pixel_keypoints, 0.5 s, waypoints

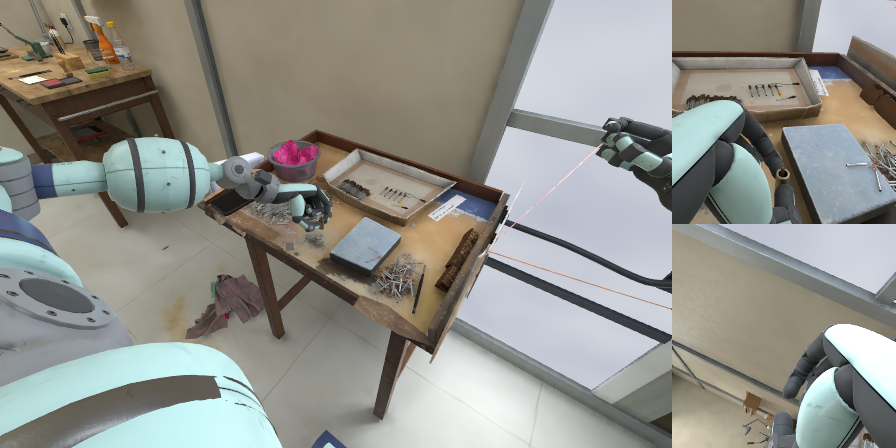R 344 -116 386, -93 -36 4, 29 -66 69, 7, tips 17 31 107, 18 62 108, 6 43 74, -10 40 66. L -27 6 676, 51 82 25, -58 54 -61, 1, tips 18 -34 106, 19 -56 108, 7 -45 64, -10 -42 58. Camera 519, -1 -74 -67

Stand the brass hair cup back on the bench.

R856413501771369504766357496t500500500i499500500m500500500r500500500 L456463564481530563485525557t500496499i501503498m500500501r500500500
